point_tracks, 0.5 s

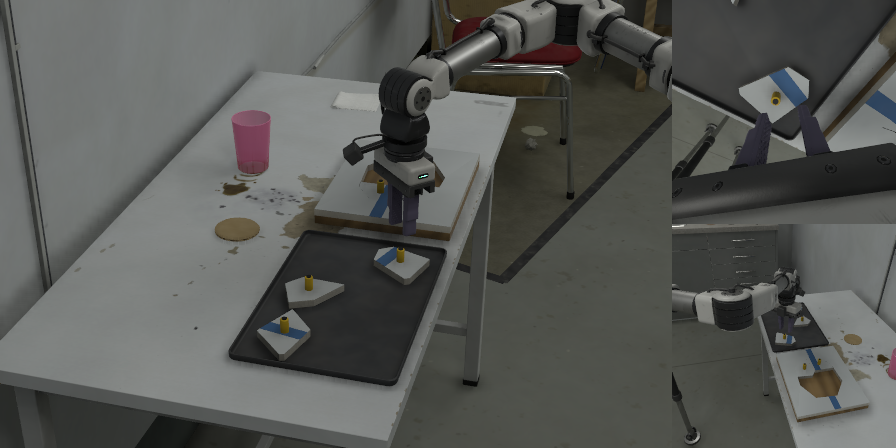R 107 -3 1800, 1 88 48, -47 -42 77, 33. Base. Camera 1701, 0 -87 -48
0: (403.2, 153.4, 1.742)
1: (410.0, 228.0, 1.779)
2: (393.0, 214.2, 1.820)
base: (0.000, 0.000, 0.000)

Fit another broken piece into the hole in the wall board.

0: (402.5, 160.6, 1.734)
1: (410.1, 235.2, 1.772)
2: (391.4, 221.6, 1.811)
